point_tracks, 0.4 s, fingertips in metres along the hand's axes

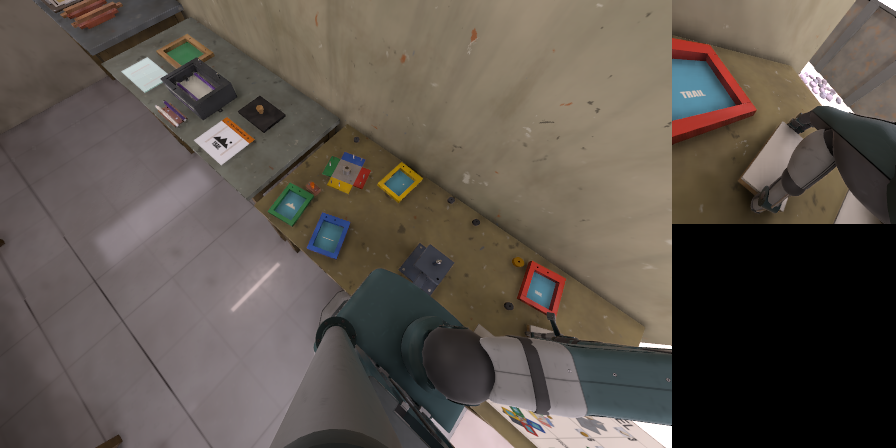R 746 402 795, 1 26 96, 98 18 -6, 96, tips 15 -12 122, 21 110 122, 4 108 124. Base. Camera 1702, 0 -36 -93
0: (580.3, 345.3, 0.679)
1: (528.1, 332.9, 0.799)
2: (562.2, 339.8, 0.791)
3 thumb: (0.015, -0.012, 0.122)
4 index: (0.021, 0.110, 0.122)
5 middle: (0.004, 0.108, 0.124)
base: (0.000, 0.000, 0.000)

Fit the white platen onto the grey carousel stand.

0: (580.3, 344.2, 0.680)
1: (528.6, 332.6, 0.798)
2: (560.6, 338.8, 0.793)
3 thumb: (0.014, 0.013, 0.125)
4 index: (0.021, 0.090, 0.127)
5 middle: (0.004, 0.100, 0.125)
